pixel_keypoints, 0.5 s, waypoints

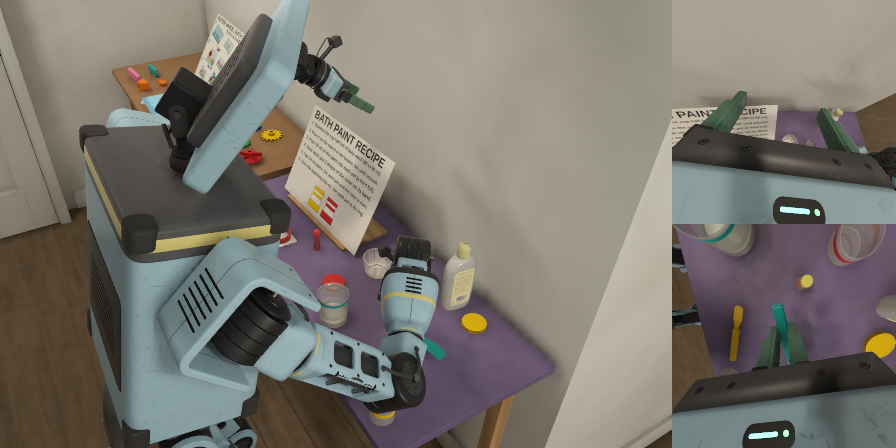R 140 210 1411, -11 71 70, 71 -43 55, 13. L 61 -309 1459, 77 31 55, 31 58 -75, 98. Base. Camera 1127, 0 -79 -61

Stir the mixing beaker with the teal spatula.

R551573446526604464532598459 L486279500 B500499500
